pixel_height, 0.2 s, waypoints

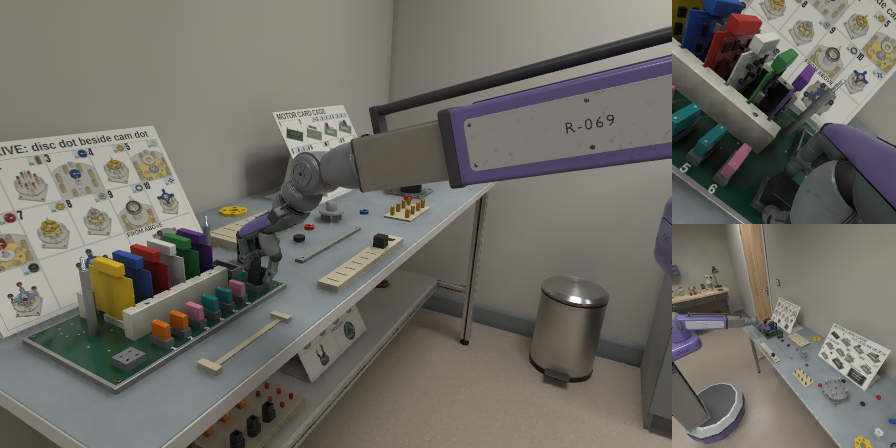R -134 359 776, -1 100 0, -87 -1 50, 6, tips 15 28 122, 16 67 123, 7 32 70, -8 28 64, -18 31 56. Base. Camera 394, 1 32 95, 100 -2 0

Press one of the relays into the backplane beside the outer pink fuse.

R257272040500500500499t500500499i500501500m500500500r500500498l501500500 B500500500
